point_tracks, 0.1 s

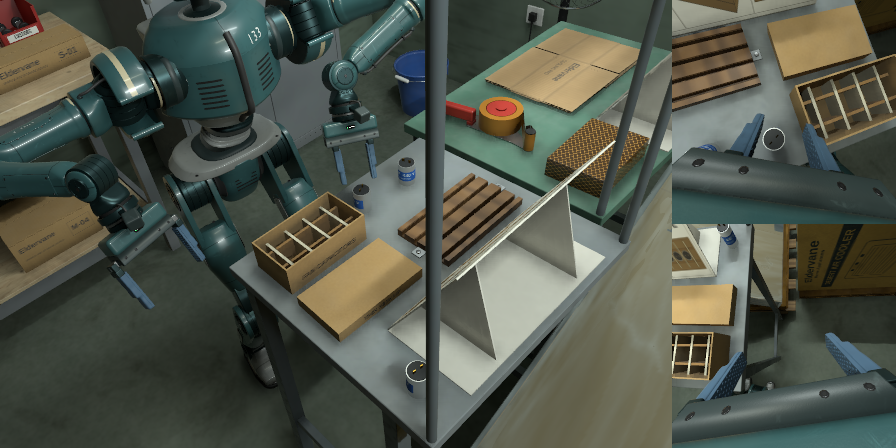R -278 91 983, 51 78 36, -57 62 -54, 110. L 47 -103 1229, 19 94 28, -97 22 -7, 54. Base. Camera 890, -11 -72 -69
0: (126.7, 221.4, 0.940)
1: (198.4, 252.1, 1.018)
2: (143.1, 303.2, 0.948)
10: (346.7, 118.5, 1.196)
11: (340.2, 178.1, 1.227)
12: (374.2, 170.7, 1.232)
base: (0.000, 0.000, 0.000)

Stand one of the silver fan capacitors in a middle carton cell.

0: (126.9, 221.3, 0.940)
1: (198.5, 252.1, 1.018)
2: (143.1, 303.1, 0.948)
10: (359.0, 112.7, 1.207)
11: (347.7, 170.9, 1.242)
12: (382.3, 167.0, 1.238)
